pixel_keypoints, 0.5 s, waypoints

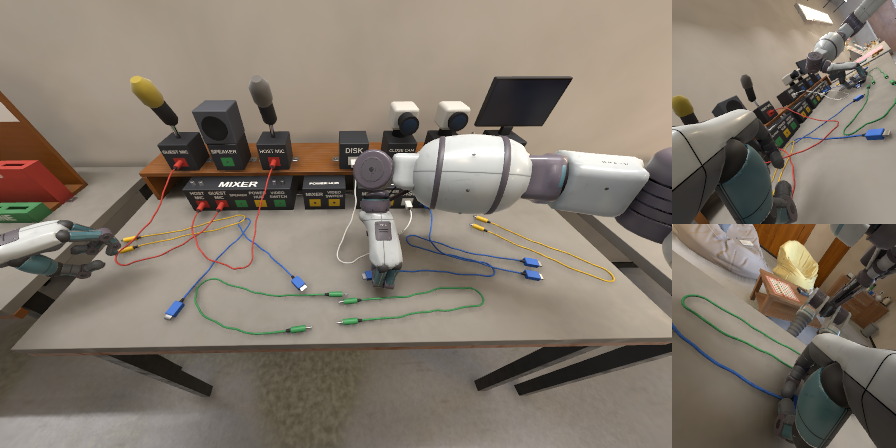R 107 126 554, -2 71 71, 4 71 -71, 0, tips 24 46 134, 27 68 135, 8 54 93. L -510 78 506, 39 39 83, -68 73 -2, 9, tips 24 -37 133, 26 -79 136, 8 -54 93. Base. Head 0 45. Camera 480, 0 -71 -71

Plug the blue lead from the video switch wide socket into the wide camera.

R551529503541569502543580502t501504498i501496499m500501493 L194524501t500500500i500500500m500500499 B500500500
